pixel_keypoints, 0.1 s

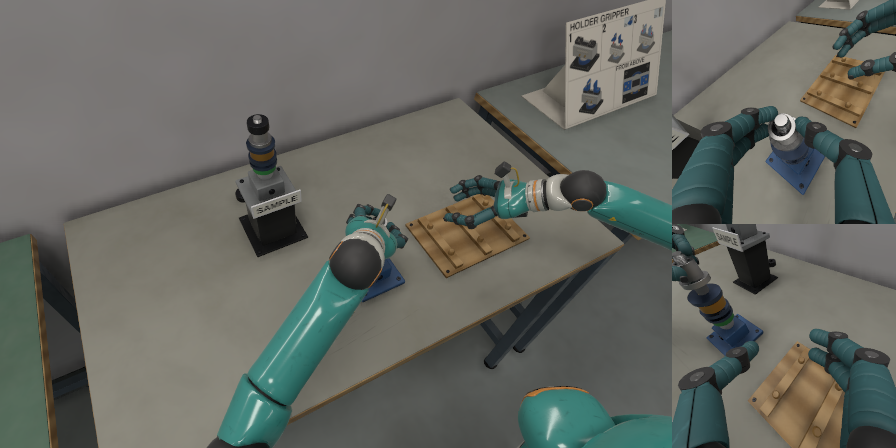R 251 -40 897, -78 8 62, 39 -72 58, 54, tips 0 -36 145, 12 35 147, -12 35 147. L 86 -3 813, 25 -25 93, 86 49 -10, 21, tips 0 20 145, 12 -15 145, -12 -22 147. Base. Camera 824, 3 -62 -78

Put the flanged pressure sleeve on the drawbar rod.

R677460500614491498621451502t500500500i500500500m500499500 L532531516548508514536498513t500494498i500500500m500509498 B500500500
